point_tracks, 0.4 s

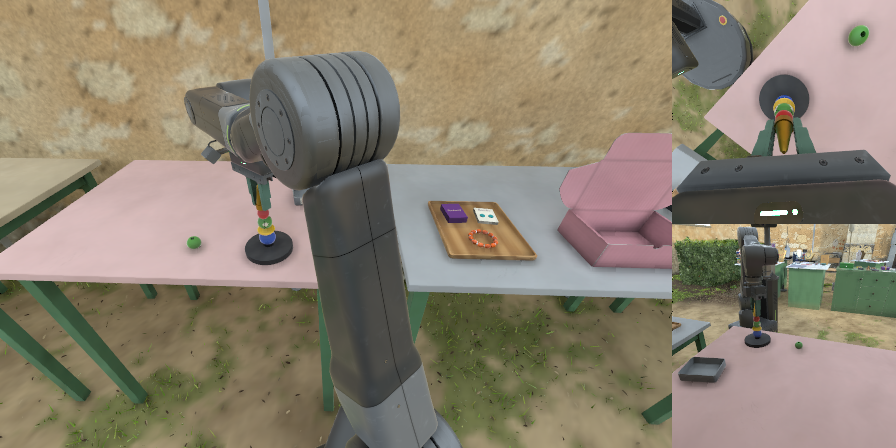R -176 -52 682, 0 81 59, -77 -38 52, 25. Base. Camera 510, 0 -80 -59
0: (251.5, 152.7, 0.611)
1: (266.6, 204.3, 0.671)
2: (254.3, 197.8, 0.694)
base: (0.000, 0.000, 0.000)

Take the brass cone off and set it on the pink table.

0: (250.7, 151.6, 0.609)
1: (267.3, 199.5, 0.683)
2: (252.3, 200.6, 0.679)
